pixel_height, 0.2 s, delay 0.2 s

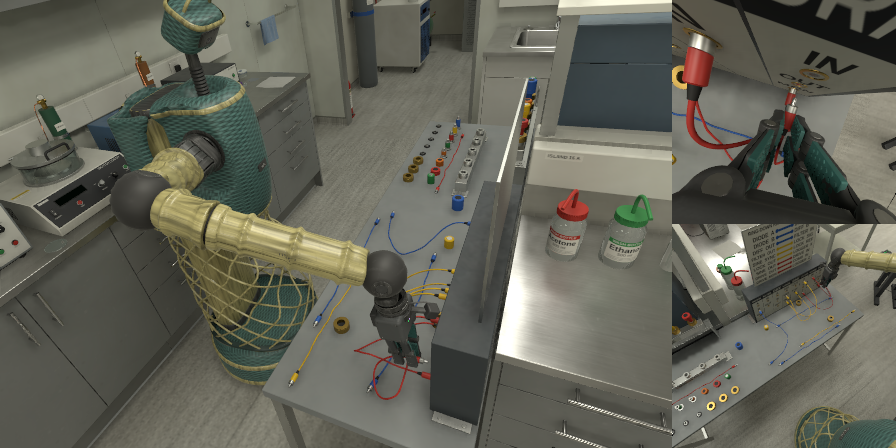R 58 763 535, 15 99 -7, -42 1 -91, 11. Camera 875, -7 60 80, 99 12 0

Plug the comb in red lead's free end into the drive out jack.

R413355115500500500489
